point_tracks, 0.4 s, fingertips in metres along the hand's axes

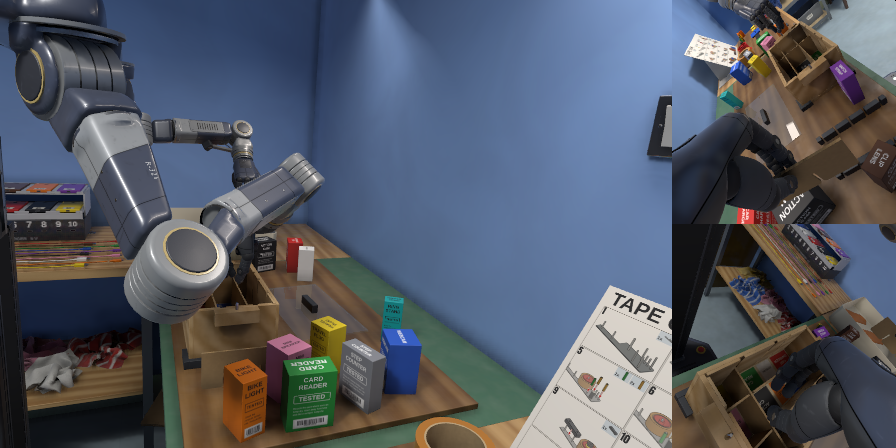R -193 93 855, -17 96 24, -76 -28 59, 15, tips 15 32 124, 24 62 126, 7 62 126, -10 40 66, -21 39 59. L -279 -55 1324, -5 99 16, -38 -17 91, 0, tips 15 -40 124, 23 -53 126, 6 -54 125, -10 -42 57, -22 -41 51. Base. Camera 462, 8 -97 -22
0: (240.6, 211.3, 0.826)
1: (239.0, 275.5, 0.844)
2: (227.4, 269.2, 0.865)
3 thumb: (0.015, 0.032, 0.124)
4 index: (0.024, 0.062, 0.126)
5 middle: (0.007, 0.062, 0.126)
6 ring: (-0.010, 0.040, 0.066)
7 little: (-0.021, 0.039, 0.059)
10: (240.6, 163.1, 1.305)
11: (239.2, 203.8, 1.333)
12: (240.5, 204.7, 1.315)
13 thumb: (0.015, -0.040, 0.124)
14 index: (0.023, -0.053, 0.126)
15 middle: (0.006, -0.054, 0.125)
16 ring: (-0.010, -0.042, 0.057)
17 little: (-0.022, -0.041, 0.051)
base: (0.000, 0.000, 0.000)

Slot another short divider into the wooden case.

0: (243.6, 213.7, 0.814)
1: (243.9, 279.0, 0.831)
2: (226.3, 275.0, 0.837)
10: (235.9, 164.8, 1.206)
11: (234.5, 208.8, 1.233)
12: (235.8, 209.8, 1.215)
13 thumb: (0.017, -0.053, 0.119)
14 index: (0.022, -0.047, 0.122)
15 middle: (0.005, -0.048, 0.122)
16 ring: (-0.011, -0.043, 0.056)
